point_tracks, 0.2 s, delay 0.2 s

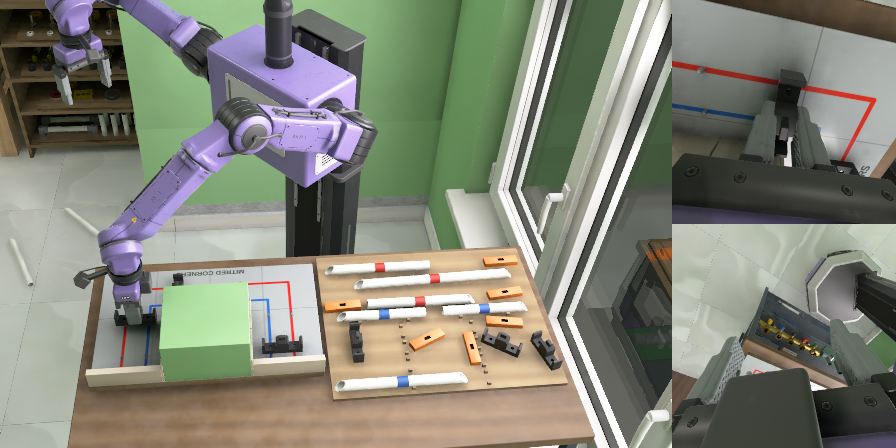R -573 -310 1763, -4 72 69, 67 -49 56, 94. L -431 192 1645, -4 72 69, -11 -69 72, 21. Base. Camera 1349, 4 -72 -69
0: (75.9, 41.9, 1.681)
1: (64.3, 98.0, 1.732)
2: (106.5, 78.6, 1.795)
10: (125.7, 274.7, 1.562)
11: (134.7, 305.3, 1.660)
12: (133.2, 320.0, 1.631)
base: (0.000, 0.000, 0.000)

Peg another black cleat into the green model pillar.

0: (76.0, 41.8, 1.681)
1: (64.4, 97.9, 1.732)
2: (106.6, 78.5, 1.795)
10: (127.0, 279.1, 1.572)
11: (135.6, 312.9, 1.662)
12: (134.8, 320.1, 1.648)
